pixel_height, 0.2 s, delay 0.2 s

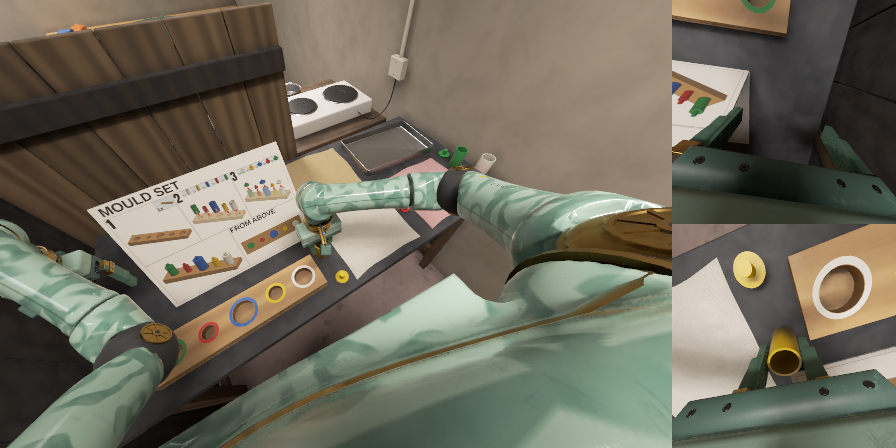R -45 581 321, -1 100 0, -88 -1 -47, 39. L -521 494 157, 0 100 0, -89 0 -46, 110. Base. Head -28 55. Camera 625, 0 82 57, 100 0 0

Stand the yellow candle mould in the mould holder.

R320246045500500500490 L099292132
